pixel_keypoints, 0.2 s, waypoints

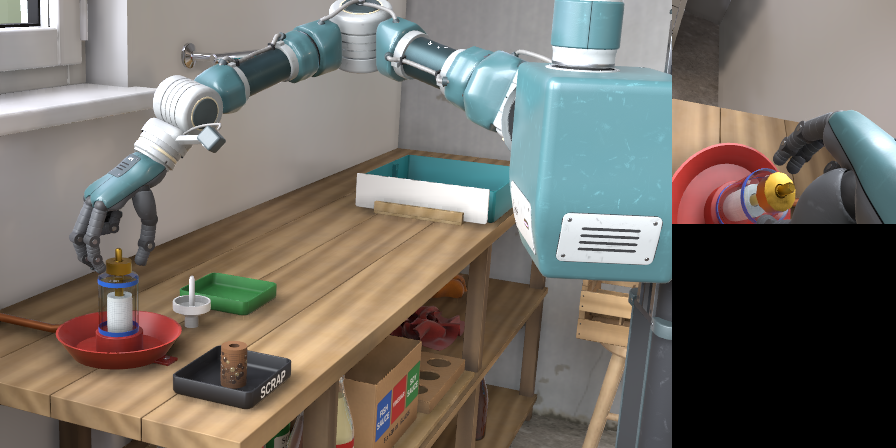R -284 46 1283, -6 97 25, -81 10 -58, 45, tips 15 17 124, 24 76 125, 6 77 125, -10 40 66, -22 39 60. Base. Camera 502, 4 -97 -25

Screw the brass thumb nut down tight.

R284418502304544508264560495t500500500m500500500r500500500l501501500 B500500500
